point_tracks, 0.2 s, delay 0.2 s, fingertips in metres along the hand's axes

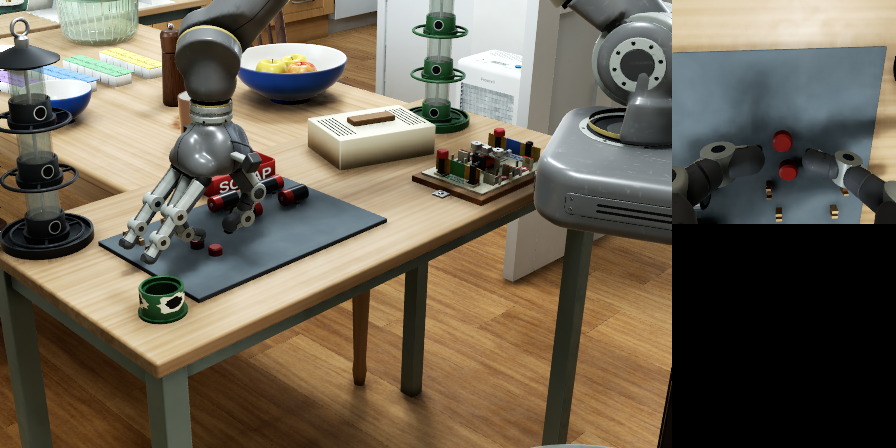R -179 15 1405, -3 92 40, -76 24 -60, 32, tips 0 -29 157, 30 124 157, 0 26 160, -30 124 157. Base. Camera 1403, 1 -91 -42
0: (211.4, 156.2, 1.358)
1: (227.9, 229.2, 1.421)
2: (198.4, 237.7, 1.390)
3 thumb: (0.000, -0.029, 0.157)
4 index: (0.030, 0.124, 0.157)
5 middle: (0.000, 0.026, 0.160)
6 ring: (-0.030, 0.124, 0.157)
base: (0.000, 0.000, 0.000)

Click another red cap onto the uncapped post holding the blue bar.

0: (212.1, 159.1, 1.361)
1: (227.8, 232.0, 1.424)
2: (198.3, 240.3, 1.393)
4 index: (0.030, 0.124, 0.158)
5 middle: (0.000, 0.027, 0.160)
6 ring: (-0.030, 0.124, 0.158)
